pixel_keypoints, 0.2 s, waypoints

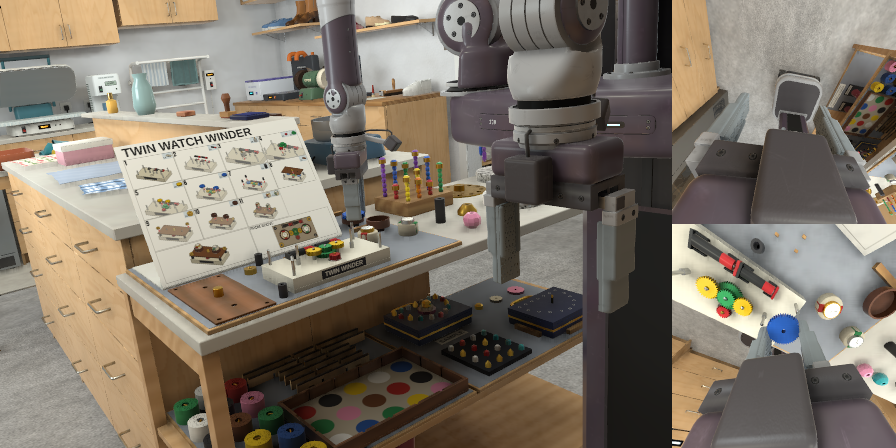R 40 -26 1210, 10 96 27, 20 -28 94, 41. L 191 48 529, 11 96 26, -60 -15 79, 94. Base. Camera 401, -10 -96 -26

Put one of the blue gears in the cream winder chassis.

R509395479514488495516484464 L715377500664561500780605500 B500500500
